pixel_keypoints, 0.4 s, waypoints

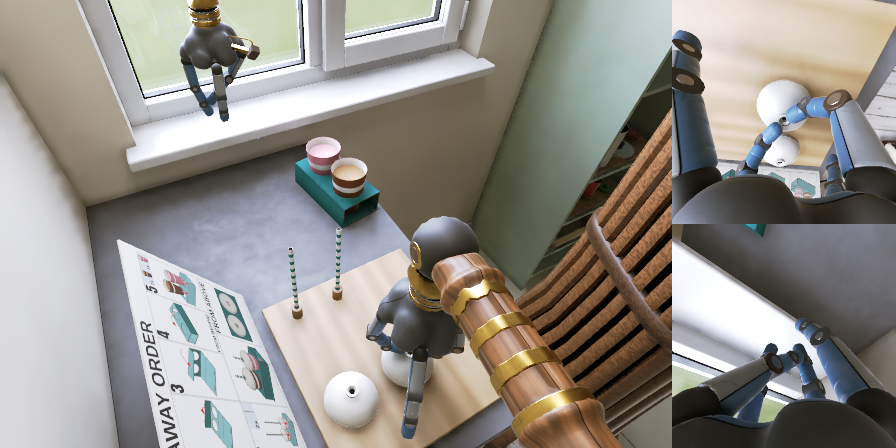R -261 -282 954, -1 68 74, -96 20 -20, 0, tips 0 27 160, 32 5 189, -1 35 190, -32 3 189. L 129 222 715, -2 68 74, 99 12 -9, 14, tips 0 17 162, 131 0 169, 0 -17 162, -130 0 169. Base. Camera 1585, 1 -68 -74

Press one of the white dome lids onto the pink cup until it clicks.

R377242500t500501499i500500501m500497500r500500501 L576557528572620525560617524t500498499i500500500m500504498r500500500 B500500500
